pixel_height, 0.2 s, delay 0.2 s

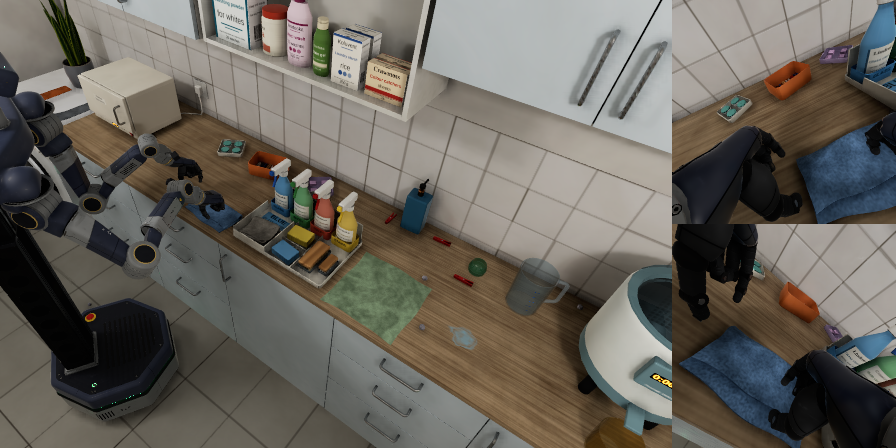R -407 1160 1221, 3 100 3, 58 -4 81, 23, tips 15 20 124, 15 73 125, 6 43 75, -10 41 66, -22 39 60. L -505 1117 1342, 19 96 -21, -57 -6 -82, 37, tips 15 -11 124, 15 -82 125, 7 -44 74, -10 -41 66, -21 -39 60. Base. Camera 1197, 5 70 72, 100 -7 0

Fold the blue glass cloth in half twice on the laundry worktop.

R212215019500500500501t500500500i500500500m500500500l500500500 L189182081511501501500t500500500i500500500m500500500r500500500l500500500 B500500500
